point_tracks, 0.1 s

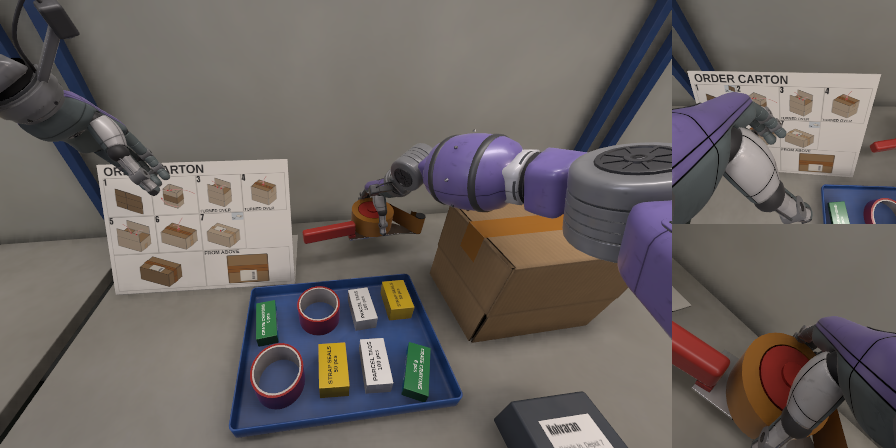R 99 -19 695, -1 77 64, -33 -61 72, 96, tips 16 -11 123, 22 114 119, 5 108 126, -12 100 122. L -274 -66 399, 48 71 51, 43 31 -85, 80, tips 15 1 125, 21 -94 125, 4 -94 125, -12 -95 122. Base. Head -8 37. Camera 513, 0 -80 -60
0: (377.7, 175.8, 0.618)
1: (382.6, 229.7, 0.653)
2: (363.5, 203.6, 0.737)
3: (0.016, -0.011, 0.123)
4: (0.022, 0.114, 0.119)
5: (0.005, 0.108, 0.126)
6: (-0.012, 0.100, 0.122)
10: (76.2, 104.3, 0.338)
11: (148.5, 185.4, 0.357)
12: (158.4, 174.0, 0.441)
13: (0.015, 0.001, 0.125)
14: (0.021, -0.094, 0.125)
15: (0.004, -0.094, 0.125)
16: (-0.012, -0.095, 0.122)
base: (0.000, 0.000, 0.000)
head: (-0.139, 0.645)

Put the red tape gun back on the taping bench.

0: (371.2, 184.6, 0.640)
1: (376.6, 236.4, 0.672)
2: (359.7, 212.1, 0.756)
3: (0.013, 0.021, 0.125)
4: (0.020, 0.076, 0.127)
5: (0.005, 0.080, 0.126)
6: (-0.011, 0.094, 0.123)
10: (75.3, 103.9, 0.337)
11: (147.9, 185.2, 0.356)
12: (158.0, 173.9, 0.440)
13: (0.015, 0.000, 0.125)
16: (-0.012, -0.094, 0.122)
